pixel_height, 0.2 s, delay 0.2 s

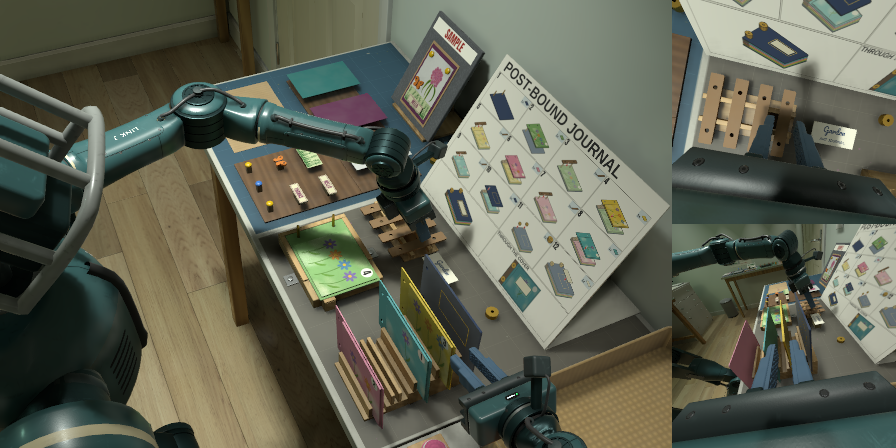R 179 861 592, -38 30 88, 91 -4 41, 18. L 149 964 943, 31 94 15, 40 1 -91, 28. Base. Camera 1021, 0 71 70, 100 0 0

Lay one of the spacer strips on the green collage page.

R466361160 L416238028499500500500 B500500500
